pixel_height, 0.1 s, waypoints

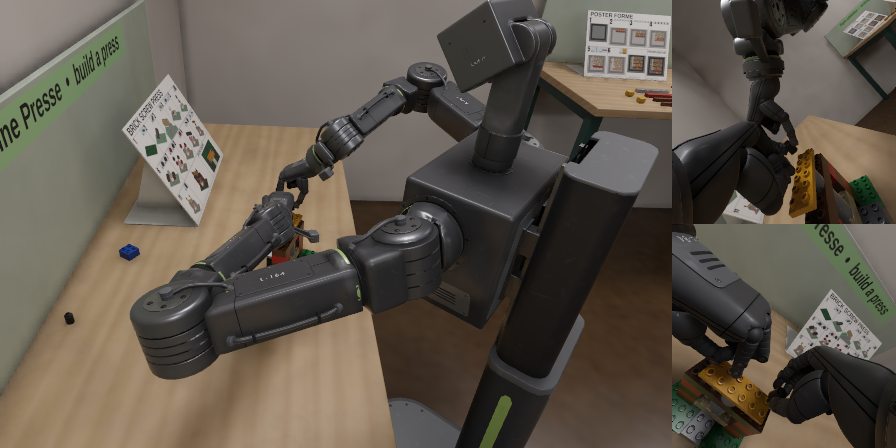R -56 575 926, -2 100 2, -96 -2 27, 9, tips 13 29 104, 20 50 105, 5 51 105, -9 36 47, -18 35 43. L -65 583 867, 1 85 53, -1 53 -85, 0, tips 17 -37 67, 15 -39 104, 5 -37 63, -9 -33 56, -19 -33 50. Base. Camera 737, 4 56 83, 100 -8 0

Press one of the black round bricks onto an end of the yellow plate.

R291201162500499500491t501509497i499495498m501495498r500500500l500500500 L285219154499500500500t500500500i500499501m500500501r500500501l500500500 B499500500
